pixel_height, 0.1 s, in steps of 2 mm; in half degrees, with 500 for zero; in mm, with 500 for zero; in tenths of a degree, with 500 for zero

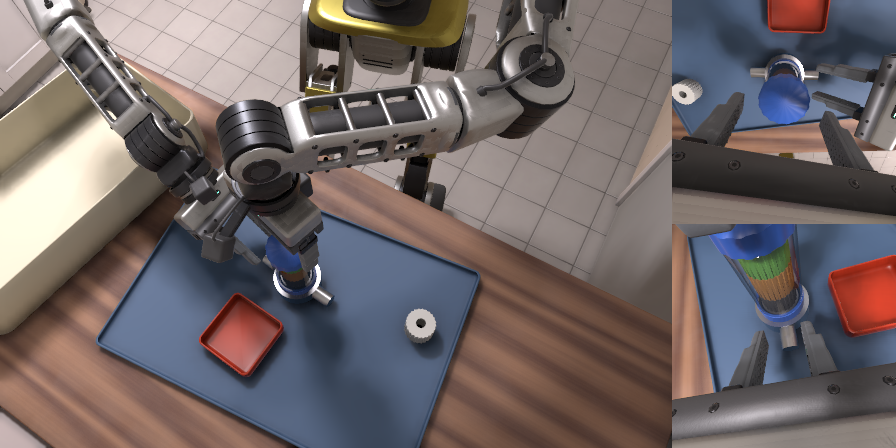R -141 711 309, 61 65 -45, -60 0 -80, 37. L -90 599 271, 0 100 -1, -69 1 72, 82. Base. Camera 1590, -4 90 43, 100 4 0

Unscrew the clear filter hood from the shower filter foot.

R266250433501499501500 L286241486501508501500 B500500500
